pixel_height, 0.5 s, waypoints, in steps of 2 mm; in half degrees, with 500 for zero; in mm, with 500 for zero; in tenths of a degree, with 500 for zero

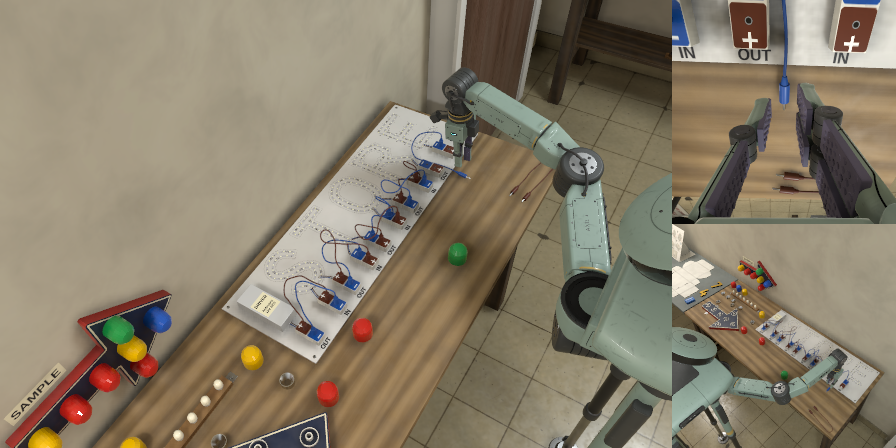R 249 1228 1197, 8 100 -5, 52 0 85, 22. Base. Camera 2102, -7 78 62, 100 8 0

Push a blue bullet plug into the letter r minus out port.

R459169411503500504500
